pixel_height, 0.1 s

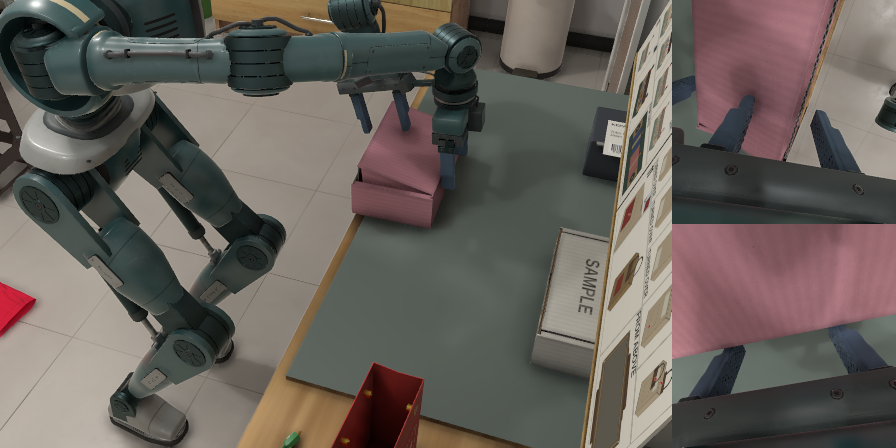R 195 787 1026, 10 99 -3, 33 0 95, 85. L 85 758 1099, 28 96 -10, -90 30 32, 58. Base. Camera 851, 0 67 75, 100 0 0

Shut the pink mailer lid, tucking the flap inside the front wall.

R454164063 L382129080502500505499 B500500500
